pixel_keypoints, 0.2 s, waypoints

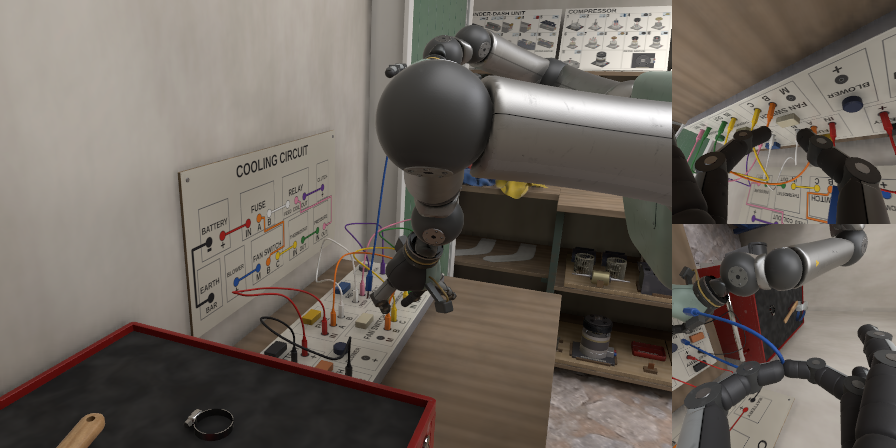R 122 -182 897, -37 63 -68, -17 -76 -62, 0, tips 0 -9 128, 23 78 145, 0 6 131, -23 78 145. L 110 143 967, -17 64 75, -90 21 -39, 24, tips 0 22 144, 23 -103 129, 0 -20 146, -23 -102 129. Base. Camera 544, 1 -96 -29

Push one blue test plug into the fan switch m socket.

R590288500572346502571326498t500507496i500500500m500488492r500500500 L576560507546623505569612507t500500500i500500500m500500500 B500500500
